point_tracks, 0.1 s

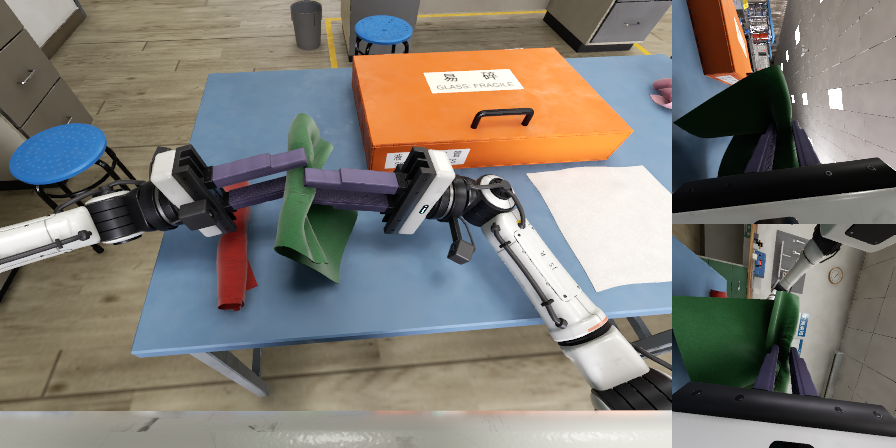R -31 -48 400, -97 -5 -23, 22 -58 -78, 20. L -46 -72 414, 97 -24 -4, -17 -55 -81, 29. Base. Head 0 55. Camera 459, 0 -57 -82
0: (397.6, 192.9, 0.428)
1: (308.3, 195.9, 0.416)
2: (313.3, 174.5, 0.384)
10: (213.9, 190.8, 0.419)
11: (295.2, 154.9, 0.394)
12: (305.0, 180.8, 0.434)
base: (0.000, 0.000, 0.000)
head: (-0.001, 0.959)

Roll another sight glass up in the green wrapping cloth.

0: (397.6, 191.8, 0.428)
1: (308.7, 192.8, 0.413)
2: (312.7, 175.6, 0.387)
10: (214.1, 191.2, 0.420)
11: (296.2, 157.8, 0.398)
12: (304.4, 179.4, 0.432)
